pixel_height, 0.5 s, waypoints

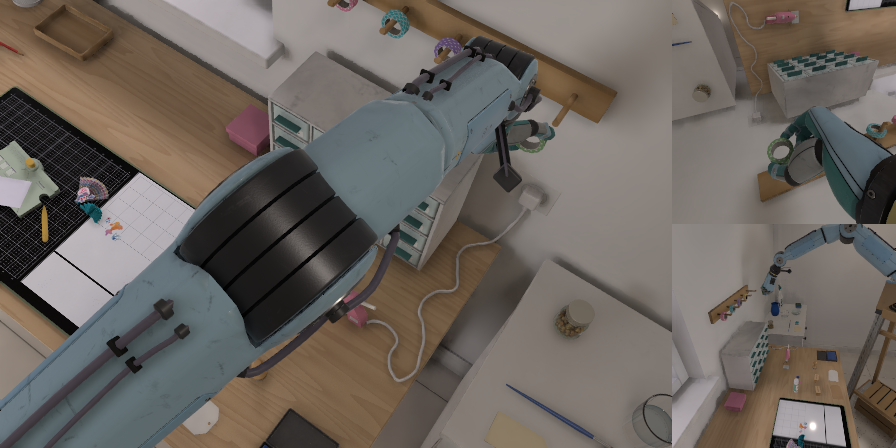R 306 706 559, 83 48 29, -55 80 24, 26, tips 15 17 124, 15 71 125, 6 45 65, -10 43 57, -22 41 52. Camera 1173, 5 86 51, 100 -6 0

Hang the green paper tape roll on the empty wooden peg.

R549130472509513501485t501507500i500494499m500500500r500500500l501500500
